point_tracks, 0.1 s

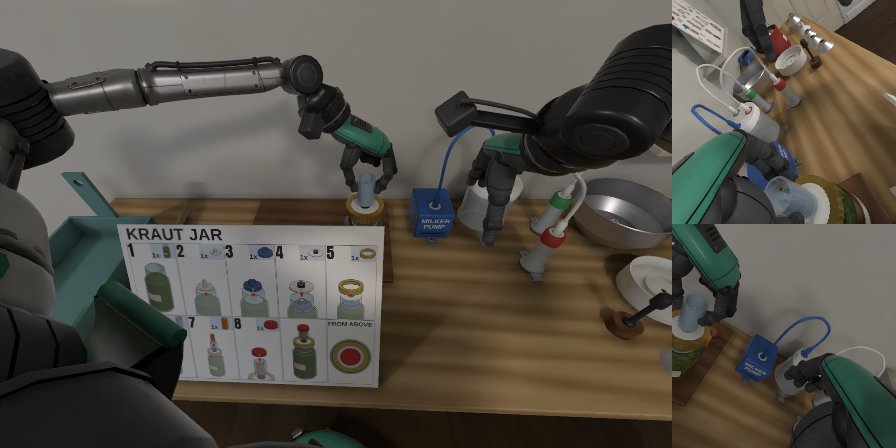R 205 -26 400, 4 69 73, 19 -72 67, 96, tips 15 -12 123, 21 106 124, 4 106 125, -13 107 121, -28 104 102. L 60 -73 542, 4 69 72, -100 4 2, 27, tips 14 -23 124, 23 -65 124, 6 -65 124, -10 -43 56, -22 -42 51. Base. Head 30 42. Camera 578, -3 -70 -72
0: (517.5, 123.8, 0.313)
1: (488.5, 235.1, 0.362)
2: (475.7, 178.6, 0.439)
3: (0.015, -0.012, 0.123)
4: (0.021, 0.106, 0.124)
5: (0.004, 0.106, 0.125)
6: (-0.013, 0.107, 0.121)
7: (-0.028, 0.104, 0.102)
10: (369.3, 125.5, 0.455)
11: (354.1, 185.2, 0.542)
12: (378.8, 184.2, 0.541)
13: (0.014, -0.023, 0.124)
14: (0.023, -0.065, 0.124)
15: (0.006, -0.065, 0.124)
16: (-0.010, -0.043, 0.056)
17: (-0.022, -0.042, 0.051)
base: (0.000, 0.000, 0.000)
head: (0.519, 0.741)

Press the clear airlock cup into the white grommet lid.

0: (516.7, 123.3, 0.315)
1: (487.9, 234.2, 0.363)
2: (475.3, 178.2, 0.441)
3: (0.015, -0.013, 0.123)
7: (-0.027, 0.104, 0.103)
10: (368.4, 128.4, 0.459)
11: (356.8, 187.2, 0.546)
12: (373.5, 186.7, 0.545)
13: (0.017, -0.048, 0.117)
14: (0.022, -0.056, 0.122)
15: (0.006, -0.053, 0.120)
17: (-0.021, -0.042, 0.051)
